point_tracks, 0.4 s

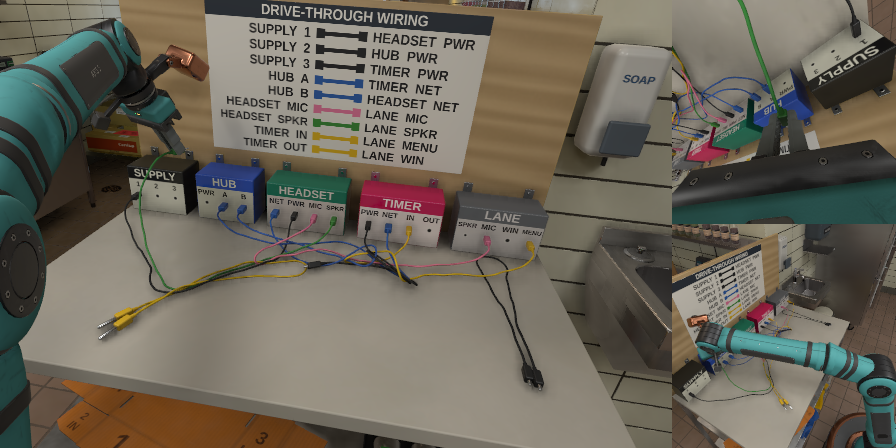R -337 -162 902, 22 59 77, -83 -30 47, 12. Base. Camera 490, 6 -89 -46
0: (141.9, 99.2, 0.809)
1: (179.5, 147.5, 0.895)
2: (169.7, 144.2, 0.910)
base: (0.000, 0.000, 0.000)

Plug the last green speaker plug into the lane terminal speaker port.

0: (191.2, 58.8, 0.758)
1: (222.5, 112.9, 0.849)
2: (214.8, 111.2, 0.857)
